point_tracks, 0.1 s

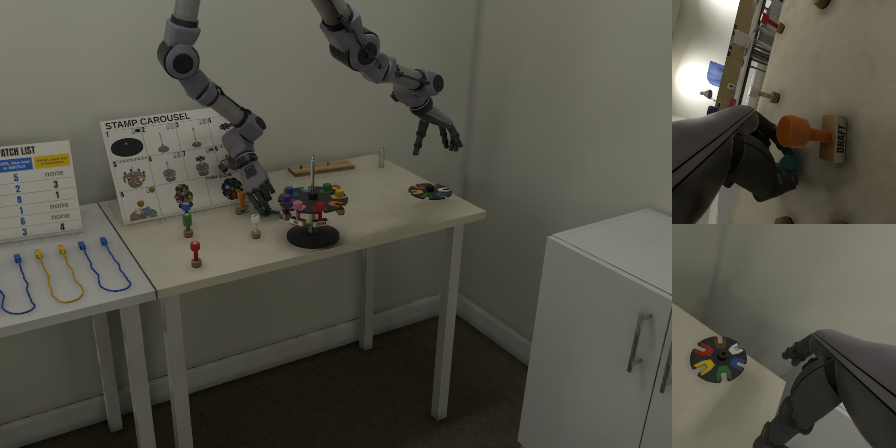R 278 -217 2013, -1 91 41, 87 -19 45, 96, tips 15 -12 123, 26 105 124, 5 106 125, -16 106 122, -40 102 103. L -201 -43 2032, 49 79 38, -6 -40 91, 9, tips 15 -30 124, 22 -64 125, 5 -44 68, -11 -40 60, -27 -37 54. Base. Camera 1608, 1 -91 -41
0: (434.6, 106.6, 1.964)
1: (415.3, 150.5, 1.986)
2: (447.8, 144.7, 2.039)
3: (0.015, -0.012, 0.123)
4: (0.026, 0.105, 0.124)
5: (0.005, 0.106, 0.125)
6: (-0.016, 0.106, 0.122)
7: (-0.040, 0.102, 0.103)
10: (243.5, 174.8, 1.987)
11: (265.8, 206.5, 2.045)
12: (265.5, 210.2, 2.019)
13: (0.015, -0.030, 0.124)
14: (0.022, -0.064, 0.125)
15: (0.005, -0.044, 0.068)
16: (-0.011, -0.040, 0.060)
17: (-0.027, -0.037, 0.054)
base: (0.000, 0.000, 0.000)

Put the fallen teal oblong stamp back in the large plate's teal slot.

10: (243.3, 171.8, 1.983)
11: (265.7, 204.2, 2.038)
12: (265.5, 206.8, 2.019)
13: (0.016, -0.037, 0.122)
14: (0.022, -0.058, 0.123)
15: (0.005, -0.044, 0.065)
16: (-0.011, -0.041, 0.058)
17: (-0.027, -0.038, 0.052)
